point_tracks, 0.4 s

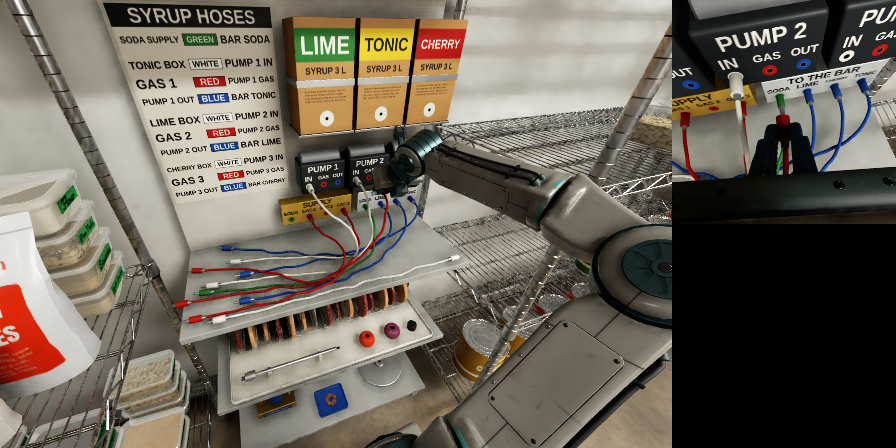R 126 -92 748, -15 19 97, 98 -12 17, 13. Base. Head -23 34. Camera 531, 0 -83 -56
0: (398.9, 172.2, 0.632)
1: (376.4, 189.3, 0.745)
2: (388.0, 188.0, 0.751)
base: (0.000, 0.000, 0.000)
head: (-0.405, 0.594)

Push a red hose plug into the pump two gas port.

0: (399.8, 170.2, 0.633)
1: (376.1, 187.9, 0.744)
2: (382.9, 186.7, 0.750)
